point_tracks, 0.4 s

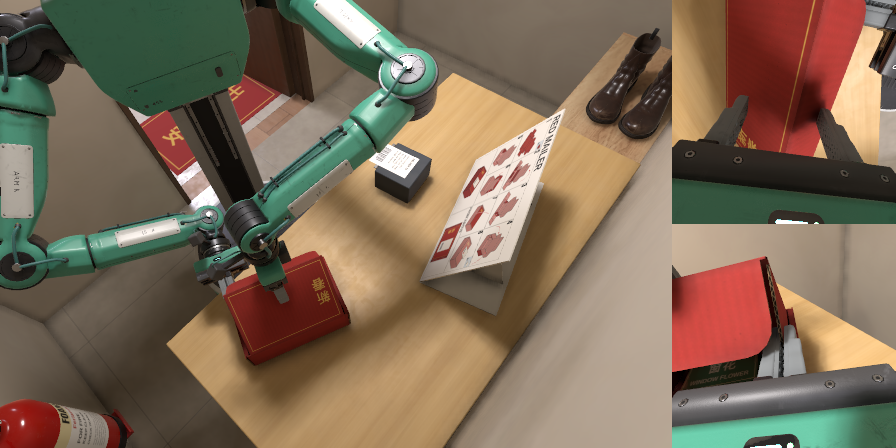R -228 180 944, 37 86 -34, -93 36 -10, 2. L -125 121 899, 11 56 82, -38 -74 56, 75. Base. Camera 994, -8 -50 -86
0: (217.7, 255.7, 0.985)
1: (237.6, 301.7, 0.945)
2: (228.1, 305.5, 0.943)
10: (261.9, 251.4, 0.800)
11: (269.4, 262.6, 0.925)
12: (282.9, 298.9, 0.872)
base: (0.000, 0.000, 0.000)

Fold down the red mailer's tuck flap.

0: (217.5, 255.5, 0.985)
1: (240.5, 300.2, 0.946)
2: (224.6, 306.6, 0.942)
10: (262.1, 251.8, 0.802)
11: (269.9, 263.5, 0.926)
12: (283.3, 299.4, 0.873)
